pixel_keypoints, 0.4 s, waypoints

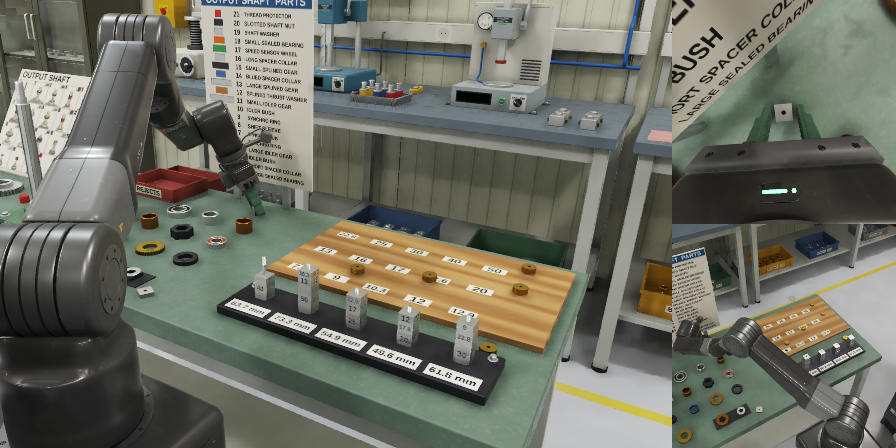R -185 -41 1351, 33 81 48, 41 34 -85, 36. Base. Camera 468, 2 -93 -37

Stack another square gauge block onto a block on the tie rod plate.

R399407500419471489422475512 B500500500
